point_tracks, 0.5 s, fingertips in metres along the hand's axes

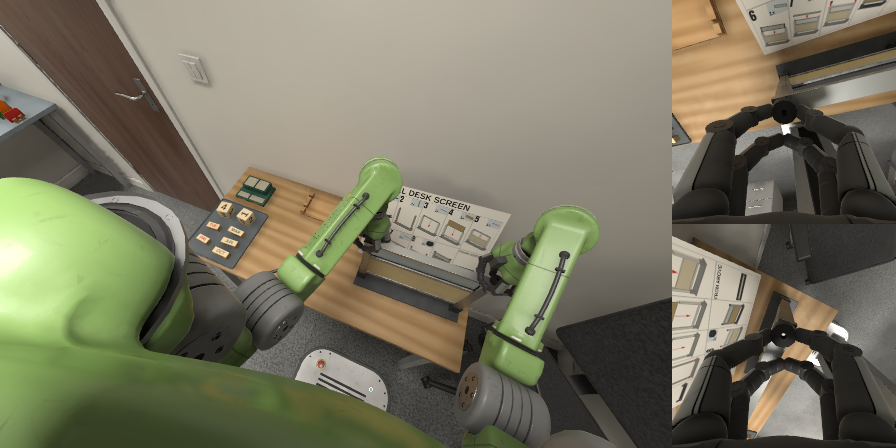R 386 142 644, 0 53 85, 6 85 -53, 20, tips 19 -18 146, 18 18 146, -18 5 142, -18 -6 142. L 83 50 702, 0 53 85, 79 52 -32, 20, tips 19 18 146, 18 -18 146, -18 -5 142, -18 6 143. Base. Camera 1658, 0 -53 -85
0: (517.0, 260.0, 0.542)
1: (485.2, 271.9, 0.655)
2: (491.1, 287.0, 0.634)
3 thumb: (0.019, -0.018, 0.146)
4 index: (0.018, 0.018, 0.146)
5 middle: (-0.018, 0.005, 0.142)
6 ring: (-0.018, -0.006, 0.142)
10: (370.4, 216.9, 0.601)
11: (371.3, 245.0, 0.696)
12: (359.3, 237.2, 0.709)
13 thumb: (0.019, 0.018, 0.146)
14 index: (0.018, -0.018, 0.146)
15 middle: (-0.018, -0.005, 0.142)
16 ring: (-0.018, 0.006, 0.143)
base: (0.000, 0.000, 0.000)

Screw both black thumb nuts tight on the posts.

0: (518.1, 252.7, 0.551)
1: (492.7, 270.4, 0.657)
2: (486.3, 275.4, 0.649)
3 thumb: (0.019, -0.004, 0.141)
4 index: (0.018, -0.002, 0.139)
5 middle: (-0.018, 0.000, 0.140)
6 ring: (-0.018, 0.001, 0.139)
10: (366.7, 210.7, 0.610)
11: (361.9, 239.3, 0.705)
12: (362.7, 231.7, 0.718)
13 thumb: (0.019, 0.003, 0.141)
14 index: (0.018, 0.003, 0.138)
15 middle: (-0.018, 0.002, 0.139)
16 ring: (-0.018, -0.002, 0.139)
